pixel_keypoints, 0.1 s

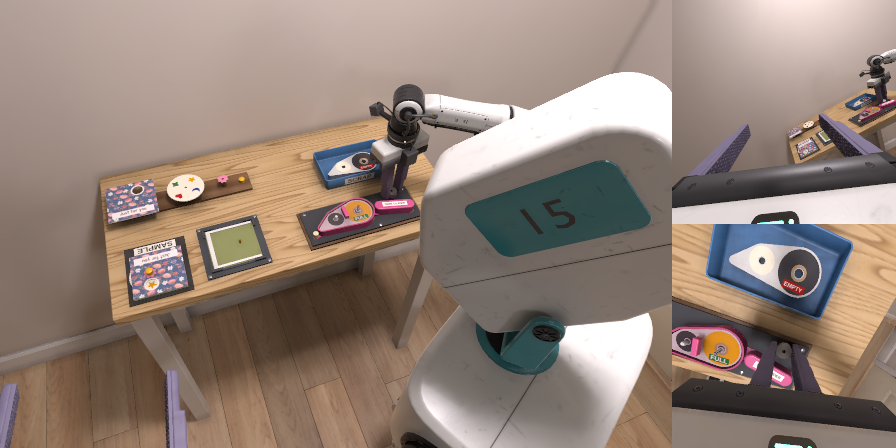R 137 -84 1142, -4 62 78, 85 -40 36, 26. L -234 165 450, -27 -70 66, 90 5 43, 128. Base. Camera 1667, 4 -62 -78

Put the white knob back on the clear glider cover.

R561392495552447500557443491 B500500500
